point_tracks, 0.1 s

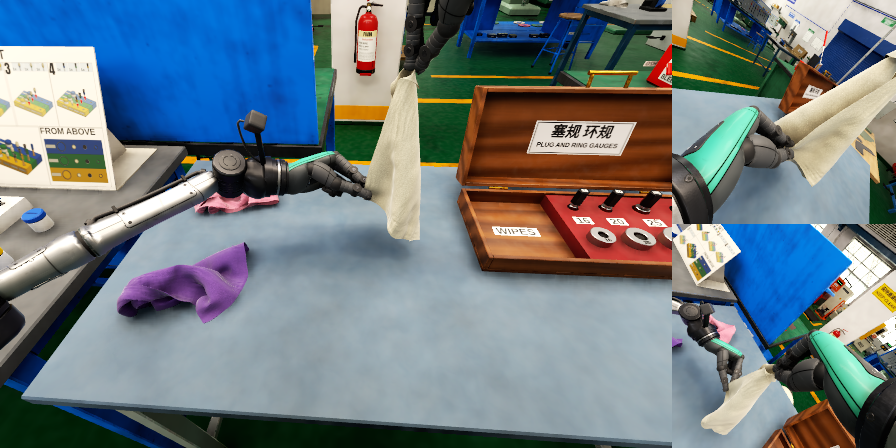R 99 -196 352, -12 54 83, -51 -75 42, 0, tips 16 43 124, 24 49 125, 7 45 124, -10 43 56, -22 41 51. L 51 -59 504, 87 48 -8, -41 64 -66, 0, tips 15 -38 126, 23 -49 125, 5 -45 124, -10 -40 59, -21 -40 53. Base. Head 4 36. Camera 444, -1 -72 -70
0: (468.0, -83.8, 0.252)
1: (423.6, 62.4, 0.347)
2: (413.1, 53.7, 0.356)
3: (0.016, 0.043, 0.124)
4: (0.024, 0.049, 0.125)
5: (0.007, 0.045, 0.124)
6: (-0.010, 0.043, 0.056)
7: (-0.022, 0.041, 0.051)
10: (303.9, 156.0, 0.513)
11: (362.8, 191.9, 0.497)
12: (366.8, 185.4, 0.511)
13: (0.015, -0.038, 0.126)
14: (0.023, -0.049, 0.125)
15: (0.005, -0.045, 0.124)
16: (-0.010, -0.040, 0.059)
17: (-0.021, -0.040, 0.053)
base: (0.000, 0.000, 0.000)
head: (0.071, 0.627)

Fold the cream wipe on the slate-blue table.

0: (468.9, -84.4, 0.251)
1: (424.2, 62.2, 0.347)
2: (413.6, 53.5, 0.355)
3: (0.018, 0.064, 0.115)
4: (0.020, 0.038, 0.120)
5: (0.005, 0.038, 0.120)
7: (-0.021, 0.041, 0.051)
10: (303.4, 155.3, 0.512)
11: (362.3, 191.8, 0.497)
12: (366.3, 185.2, 0.510)
13: (0.017, -0.062, 0.117)
14: (0.021, -0.042, 0.122)
15: (0.005, -0.038, 0.120)
16: (-0.010, -0.041, 0.057)
17: (-0.021, -0.041, 0.052)
